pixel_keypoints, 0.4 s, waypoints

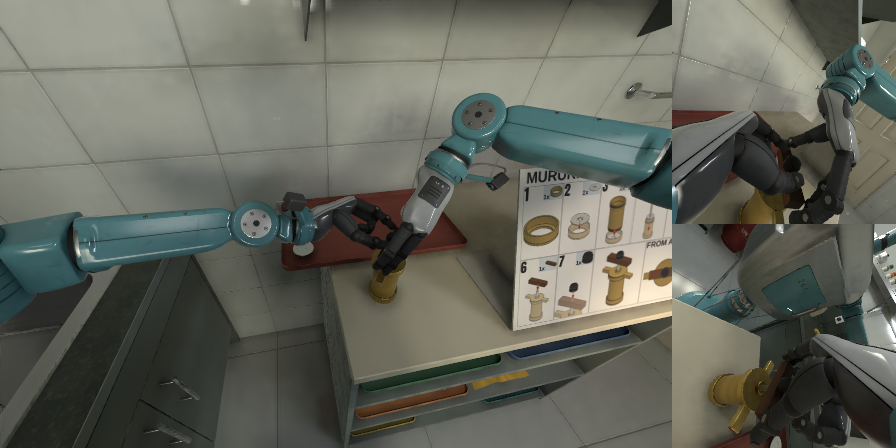R 106 36 433, -32 59 74, -49 56 -67, 96, tips 15 -12 123, 24 104 125, 6 106 125. L 88 17 426, 89 46 -1, -32 61 -72, 23, tips 15 -20 125, 16 -74 126, 6 -43 74. Base. Head -10 40. Camera 456, 0 -77 -64

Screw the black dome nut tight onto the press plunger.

R600462499t500500501i500502500m500500500 L493471504551529503556506502t500500500i500500500m500500500
